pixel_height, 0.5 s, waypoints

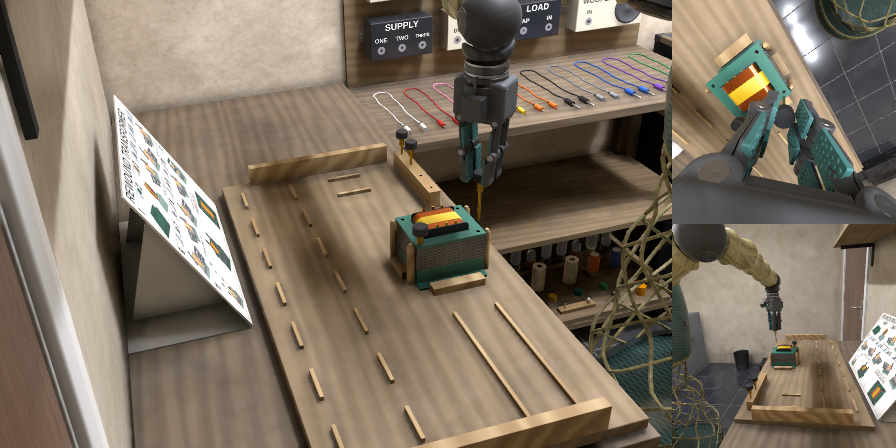R 198 518 1034, 0 100 0, 83 0 -56, 21. Camera 728, -3 51 86, 100 5 0

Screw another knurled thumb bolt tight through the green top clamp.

R479178189500502500490
